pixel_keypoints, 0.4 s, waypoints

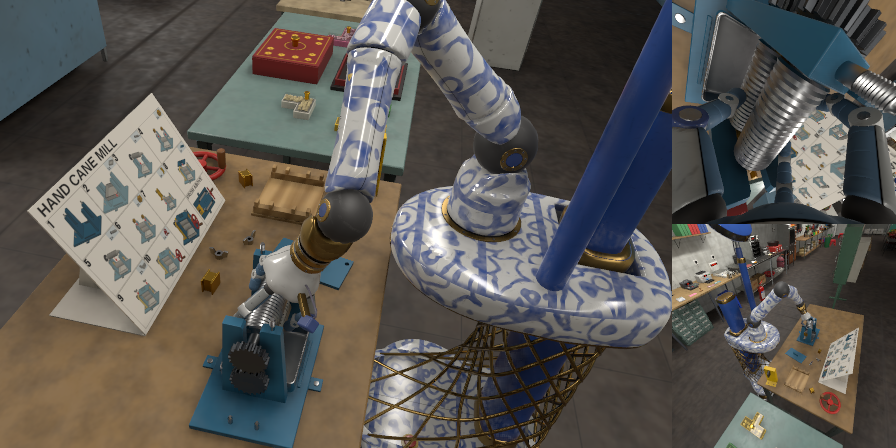R -122 137 845, -53 59 61, -82 -52 -22, 79, tips 0 -55 147, 37 22 147, -38 23 147. Base. Camera 807, 8 -76 -65

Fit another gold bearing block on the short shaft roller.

R468500433456595434403549438t500501500i500499500m501498499 B500500500
